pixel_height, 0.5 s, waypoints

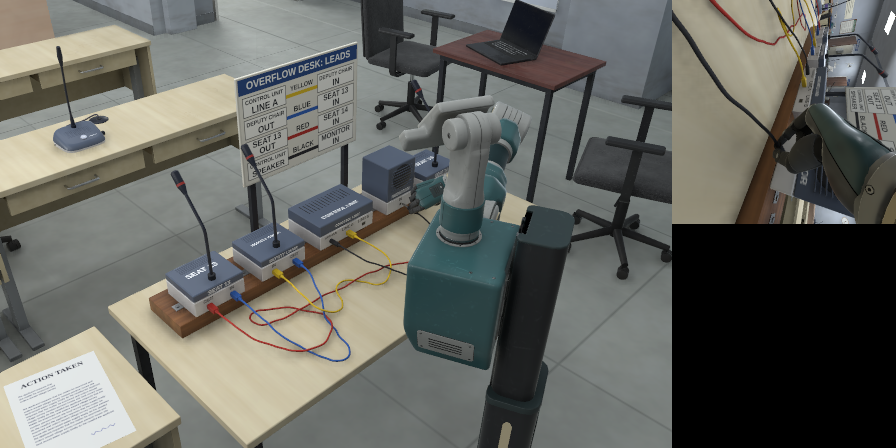R 239 1063 1708, -40 74 54, -80 0 -60, 2, tips 16 34 124, 16 58 126, 7 45 62, -10 43 56, -22 42 51. Base. Camera 1128, 0 55 84, 100 0 0

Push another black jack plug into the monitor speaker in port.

R415209064500492500498t500511497i502489496m500500500r500500500l500500500 B500500500
